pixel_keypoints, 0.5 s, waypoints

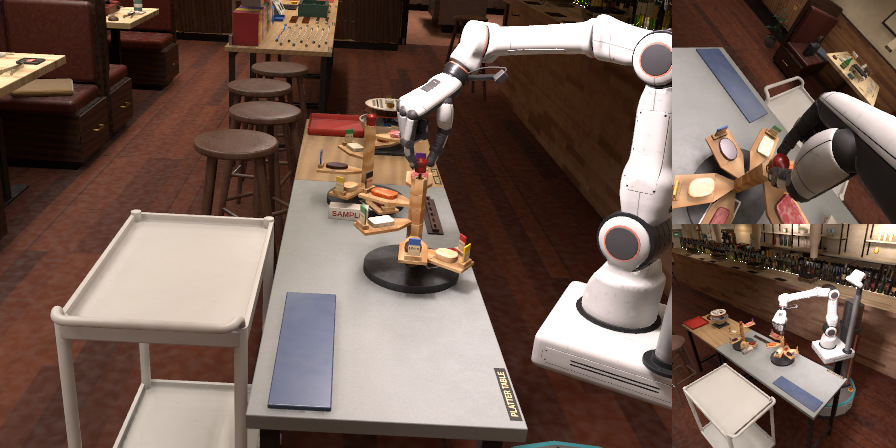R 193 -145 1668, -5 92 39, -92 11 -38, 10, tips 22 44 176, 22 86 178, 10 64 89, -14 60 80, -31 59 72. Base. Camera 789, 5 -92 -39

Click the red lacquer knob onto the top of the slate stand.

R589333503588410502580411504t505539485i507463483m500500500r499500500l501500500 B500500500
